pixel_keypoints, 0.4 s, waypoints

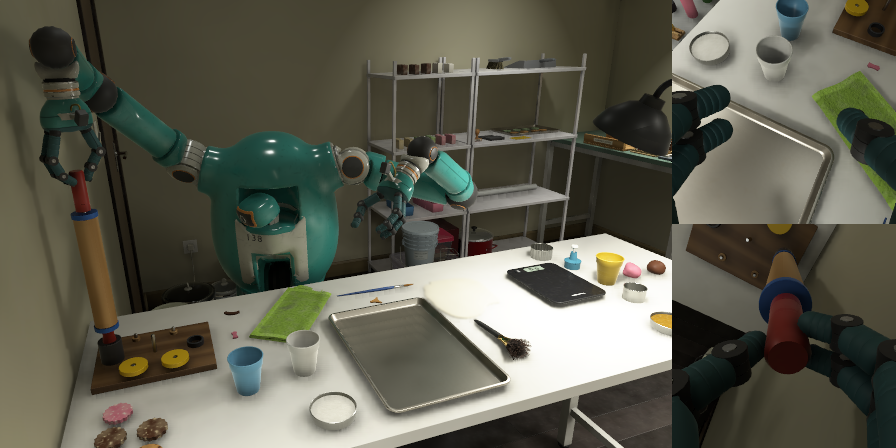R -499 -93 984, 2 94 33, -64 26 -72, 18, tips 0 -18 144, 12 17 146, -12 18 146. L 77 5 1157, -56 77 -31, -68 -22 70, 65, tips 0 42 145, 12 -40 146, -12 -40 146. Base. Camera 652, -3 -94 -33

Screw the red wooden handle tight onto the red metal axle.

R230335498249429485237429513t500513495i500490497m500489497 L560443500518496502547509498t500500500i500500500m500500500
